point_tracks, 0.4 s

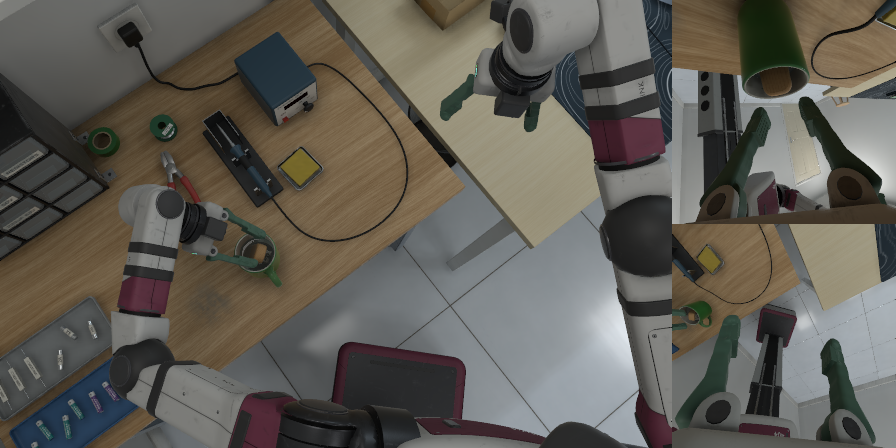R 210 -151 730, 0 23 97, 99 14 -3, 100. L -153 42 968, 69 33 64, 25 -94 22, 38. Camera 1089, 0 -23 -97
0: (517.5, 67.9, 0.613)
1: (444.6, 106.8, 0.732)
2: (532.0, 118.5, 0.728)
10: (193.7, 224.4, 0.891)
11: (255.0, 231.2, 0.974)
12: (246.1, 261.5, 0.961)

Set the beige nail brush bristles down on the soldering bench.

0: (517.5, 67.8, 0.613)
1: (444.5, 106.7, 0.732)
2: (532.0, 118.5, 0.728)
10: (192.7, 223.7, 0.887)
11: (254.6, 230.6, 0.970)
12: (245.6, 261.1, 0.957)
